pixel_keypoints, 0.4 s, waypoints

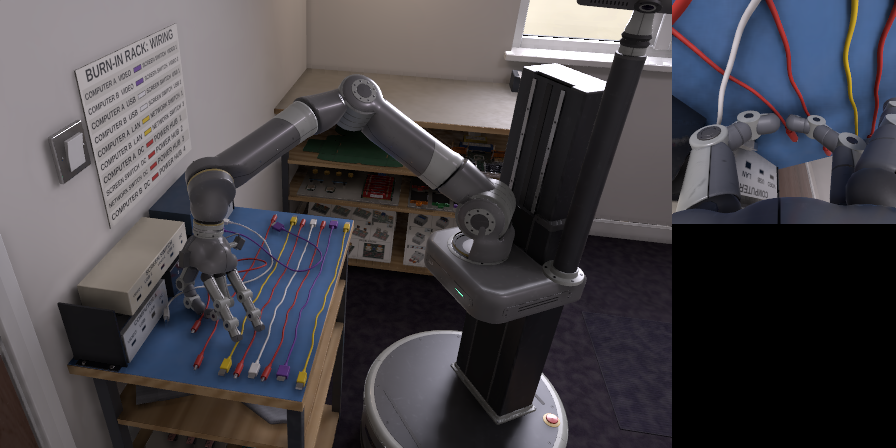R -272 187 1113, -11 95 28, 80 25 -54, 6, tips 0 -17 157, 30 125 157, 0 12 160, -30 124 157. Base. Camera 756, 3 -85 -52

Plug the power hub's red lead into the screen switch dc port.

R372555501367634499373638502t500505501i500500500m500492500r500500500 B500500500
